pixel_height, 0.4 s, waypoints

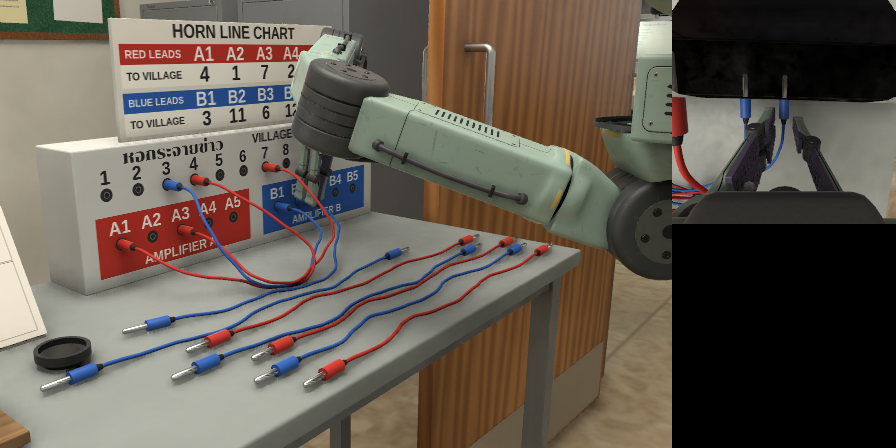R -42 238 1167, -19 97 16, 63 0 78, 22. Base. Camera 324, 0 25 97, 100 1 0

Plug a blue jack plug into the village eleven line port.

R313153155499494499500 B500500500
